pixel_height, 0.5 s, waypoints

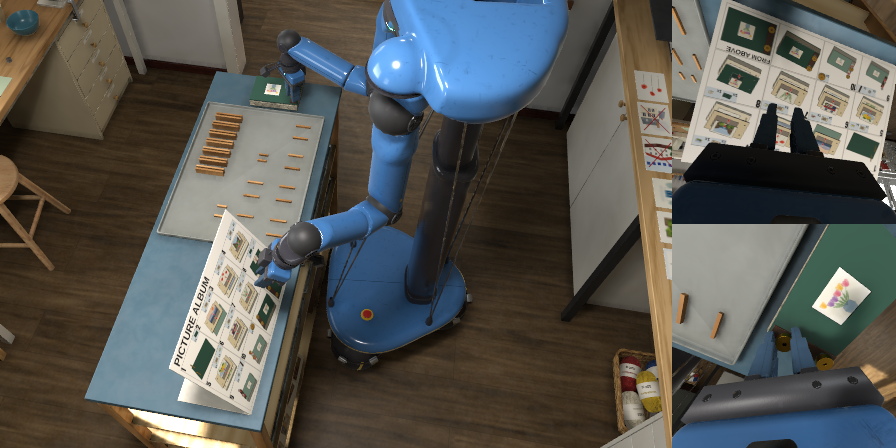R -137 1455 1453, 0 100 0, -53 0 85, 22. L -174 1300 679, -50 87 3, -7 0 -100, 22. Base. Camera 1510, 0 84 54, 100 -1 0

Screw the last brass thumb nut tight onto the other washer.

R292093054500597500515 L261276211500500500500
